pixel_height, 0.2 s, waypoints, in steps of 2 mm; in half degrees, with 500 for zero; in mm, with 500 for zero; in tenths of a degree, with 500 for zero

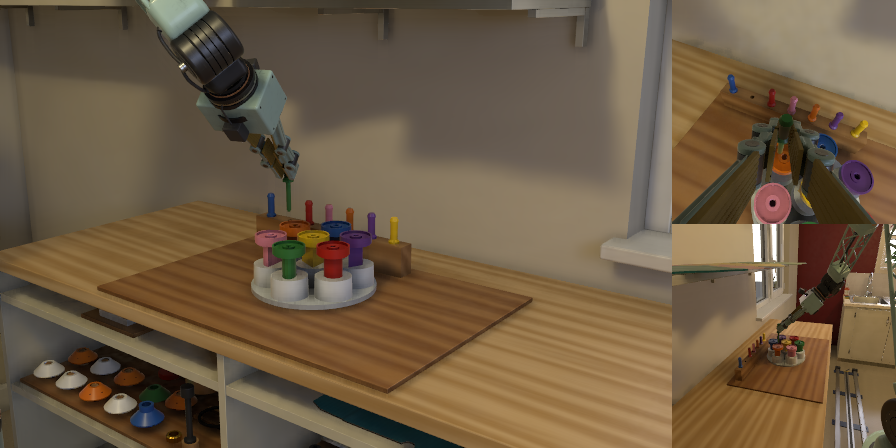R -99 309 1508, 30 69 66, 91 0 -41, 14. Base. Camera 1423, 0 27 96, 100 0 0

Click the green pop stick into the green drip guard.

R282168559499500500487
